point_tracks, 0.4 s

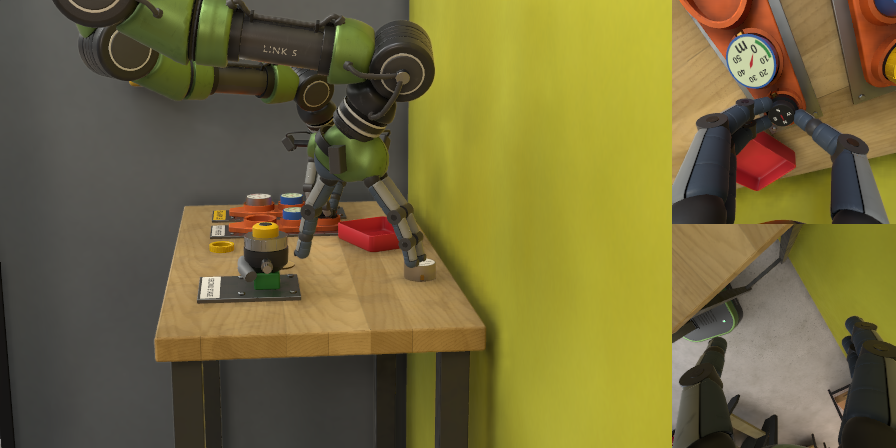R 26 30 1343, 7 97 23, 90 4 -43, 126, tips 0 -75 146, 12 74 147, -12 74 147. L -15 -31 2014, 1 98 17, 45 -16 88, 21, tips 0 18 144, 12 -21 146, -12 -20 147. Base. Camera 481, -1 -97 -23
0: (349.7, 149.7, 1.316)
1: (302.4, 245.5, 1.375)
2: (413.2, 251.2, 1.312)
3: (0.000, -0.075, 0.146)
4: (0.012, 0.074, 0.147)
5: (-0.012, 0.074, 0.147)
10: (325.9, 139.3, 1.993)
11: (332.1, 204.2, 2.032)
12: (321.6, 207.6, 1.996)
13: (0.000, 0.018, 0.144)
14: (0.012, -0.021, 0.146)
15: (-0.012, -0.020, 0.147)
base: (0.000, 0.000, 0.000)

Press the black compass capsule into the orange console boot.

0: (353.0, 150.3, 1.319)
1: (305.3, 245.7, 1.378)
2: (415.9, 251.7, 1.315)
10: (326.3, 138.1, 1.992)
11: (330.0, 203.8, 2.024)
12: (323.2, 205.8, 2.001)
13: (0.000, -0.005, 0.134)
14: (0.012, -0.002, 0.140)
15: (-0.012, 0.002, 0.138)
